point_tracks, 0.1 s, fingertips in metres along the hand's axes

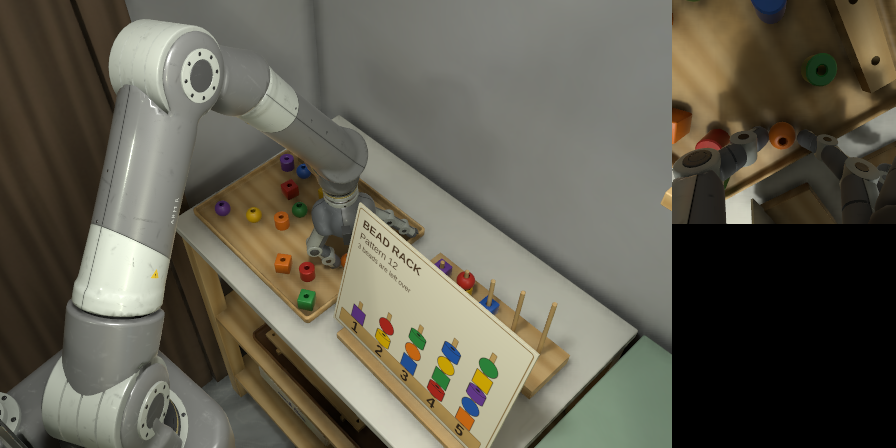R 26 63 1357, 10 63 77, 99 -14 -1, 33, tips 0 -30 175, 30 124 157, 0 26 178, -30 121 160. Base. Camera 1116, -5 -64 -77
0: (343.1, 215.6, 1.264)
1: (334.9, 258.0, 1.357)
2: (362.4, 254.1, 1.356)
3 thumb: (0.000, -0.030, 0.175)
4 index: (0.030, 0.124, 0.157)
5 middle: (0.000, 0.026, 0.178)
6 ring: (-0.030, 0.121, 0.160)
base: (0.000, 0.000, 0.000)

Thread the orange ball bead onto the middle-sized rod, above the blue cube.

0: (343.0, 215.7, 1.264)
1: (336.9, 257.7, 1.357)
2: (360.2, 254.4, 1.356)
3 thumb: (0.000, -0.026, 0.175)
5 middle: (0.000, 0.021, 0.178)
6 ring: (-0.030, 0.125, 0.156)
